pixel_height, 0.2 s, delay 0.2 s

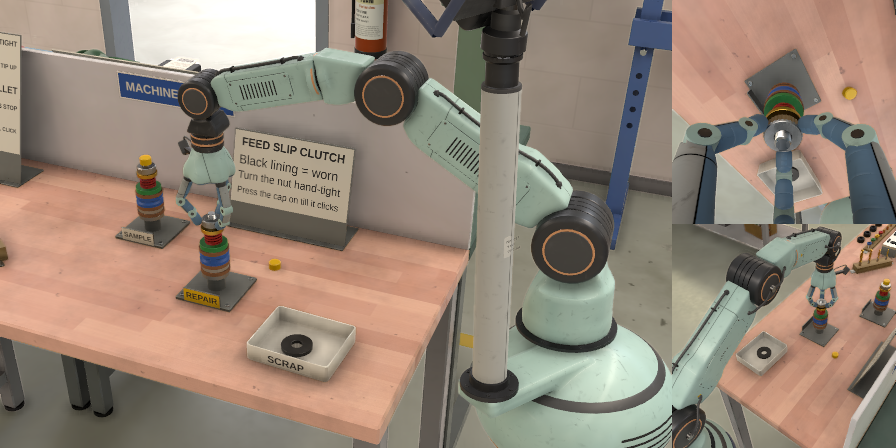R -229 834 1449, -1 100 0, 99 1 14, 35, tips 0 -27 146, 21 12 145, -22 13 145. Base. Camera 1000, 0 50 86, 100 -1 0

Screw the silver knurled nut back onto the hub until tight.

R211216167501441500506t500497500i503501500m497502500 B500500500
